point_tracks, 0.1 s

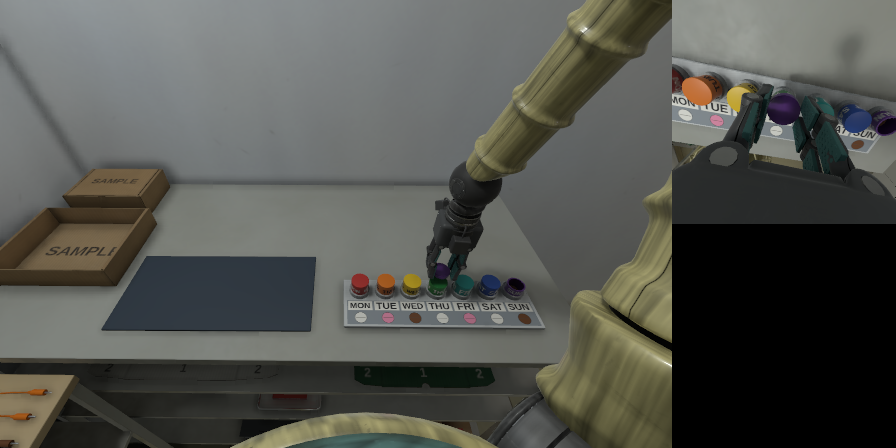R 245 97 702, -2 74 67, 99 9 -7, 38. Base. Head -24 42. Camera 638, 0 -74 -67
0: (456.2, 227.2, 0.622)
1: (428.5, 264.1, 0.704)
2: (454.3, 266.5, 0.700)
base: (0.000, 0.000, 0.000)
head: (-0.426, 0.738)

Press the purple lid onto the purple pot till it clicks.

0: (483.3, 228.0, 0.619)
1: (461.3, 265.6, 0.701)
2: (470.4, 266.4, 0.699)
head: (-0.423, 0.738)
